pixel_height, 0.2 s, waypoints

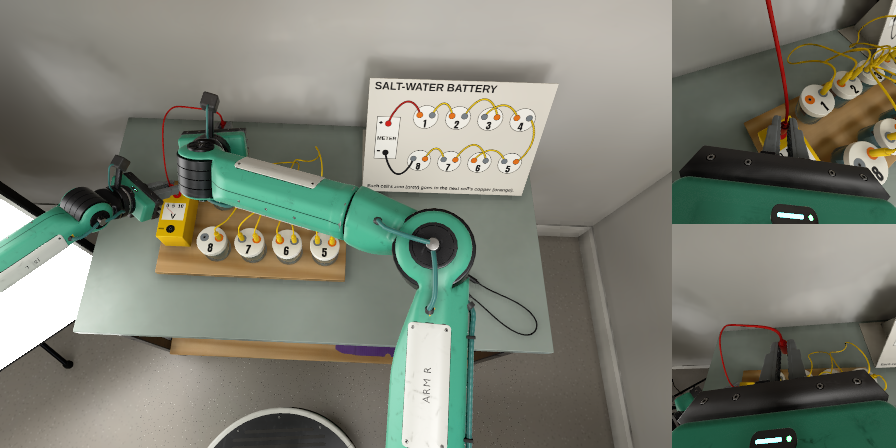R -213 736 500, -5 61 79, 100 0 7, 10. L -378 938 474, 50 66 57, 75 0 -66, 10. Base. Camera 1062, 1 93 38, 100 -1 0

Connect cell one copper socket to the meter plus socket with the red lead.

R223128326500500500490 L171188118500500500490 B500500500
